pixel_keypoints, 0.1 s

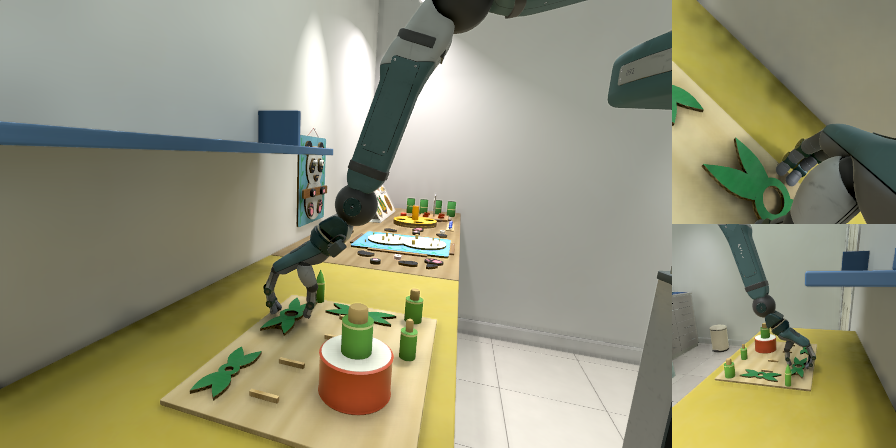R -86 162 693, -4 99 16, -96 -9 27, 50, tips 15 15 125, 22 80 126, 4 79 126. Camera 324, 4 -98 -19

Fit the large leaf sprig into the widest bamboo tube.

R456538501470632503440625500t500504500i500495500m500494500
